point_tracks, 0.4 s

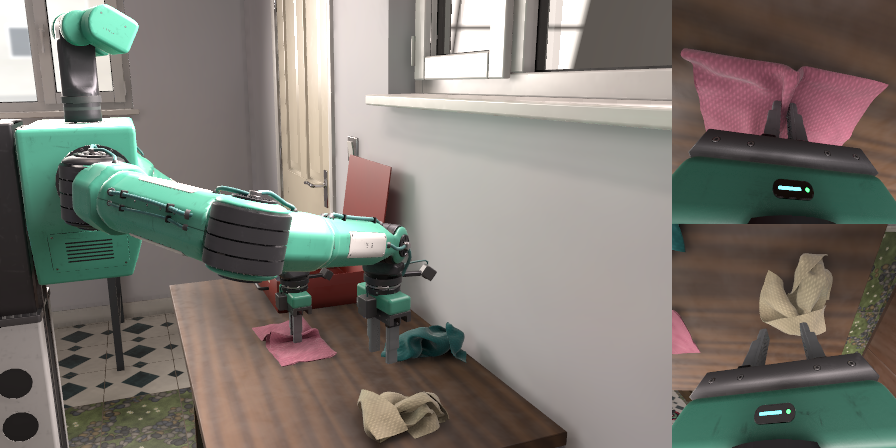R 87 236 1119, 1 97 23, 49 20 -85, 46. L -98 274 1467, 1 97 23, 38 21 -90, 11. Base. Camera 618, -2 -97 -23
0: (382.1, 288.7, 1.090)
1: (372.2, 343.0, 1.147)
2: (391.9, 356.4, 1.091)
10: (293.7, 288.4, 1.439)
11: (297.0, 337.3, 1.453)
12: (293.1, 332.6, 1.481)
base: (0.000, 0.000, 0.000)

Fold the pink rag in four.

0: (382.2, 288.8, 1.090)
1: (372.3, 343.1, 1.147)
2: (392.0, 356.5, 1.091)
10: (293.8, 280.2, 1.435)
11: (296.7, 328.9, 1.451)
12: (293.3, 325.1, 1.475)
